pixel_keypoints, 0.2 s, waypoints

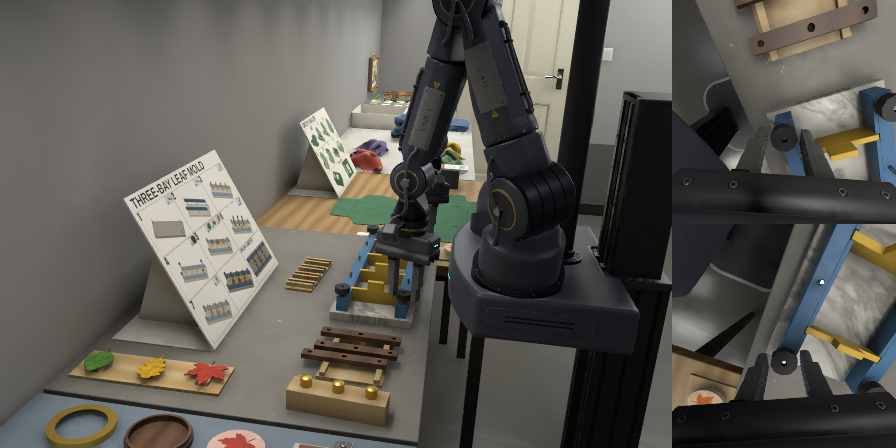R 208 16 1586, -4 95 31, -96 5 -28, 36. L 129 129 1232, -4 95 31, -83 -20 52, 36. Base. Camera 570, 3 -95 -31

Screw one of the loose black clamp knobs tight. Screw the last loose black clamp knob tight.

R588437500586507499581509501 L571510500561598489572600511 B500500500
